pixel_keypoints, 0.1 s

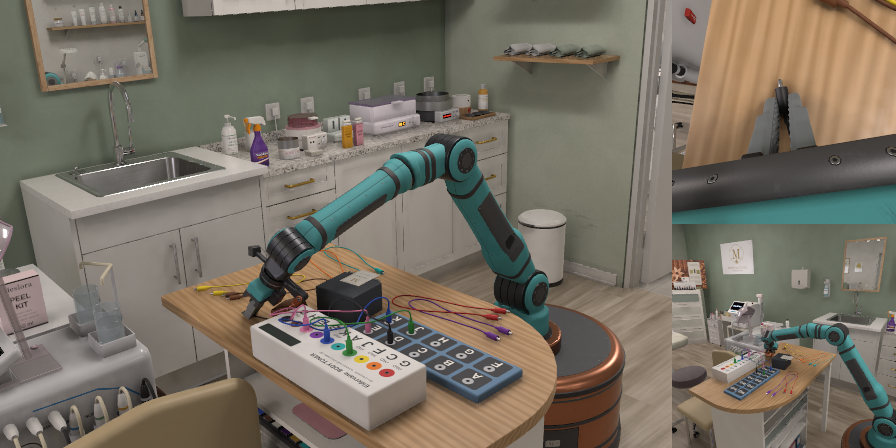R -206 214 1675, -46 69 56, 52 -30 80, 11. Base. Camera 740, -6 -95 -32

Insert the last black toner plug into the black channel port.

R434569496412619498417614493 B500500500
